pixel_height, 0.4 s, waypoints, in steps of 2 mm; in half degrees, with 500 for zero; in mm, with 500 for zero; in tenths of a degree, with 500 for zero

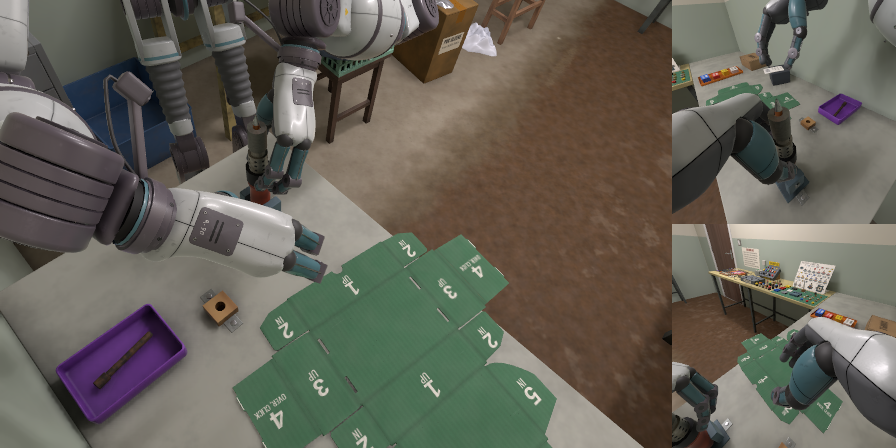R -22 453 273, 21 88 43, 93 -5 -37, 50, tips 21 23 153, 30 93 155, 6 93 155. L -62 548 467, -39 90 -19, -41 2 91, 43, tips 21 -24 154, 30 -88 155, 6 -88 155. Base. Camera 1491, 9 83 55, 99 -11 0

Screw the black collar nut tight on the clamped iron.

R275240519500500500501t500500500i500501500m500500500 L260168471500500500480t501498500i500510500m500509500 B500500500
